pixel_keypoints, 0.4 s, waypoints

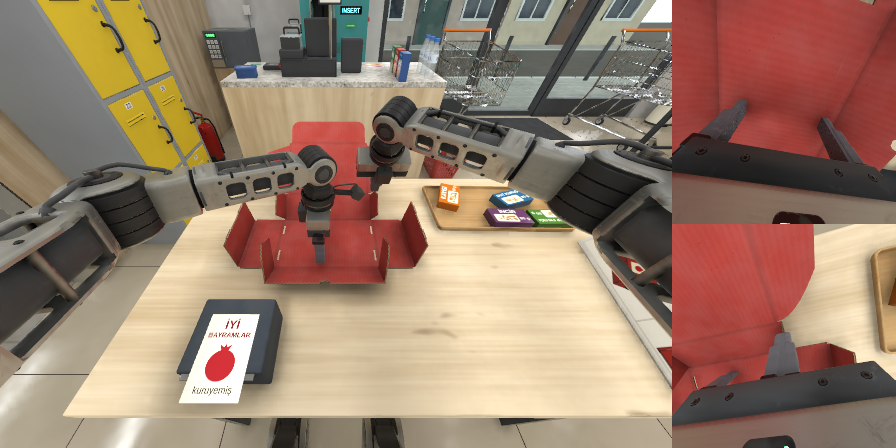R 101 -99 582, -1 38 92, 100 0 1, 0. L -36 41 559, 0 71 71, 1 71 -71, 100. Base. Head 0 45. Camera 439, 0 -71 -71

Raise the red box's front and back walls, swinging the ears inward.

R551417428535463440545463441 L482475519484559513485501519 B500500500
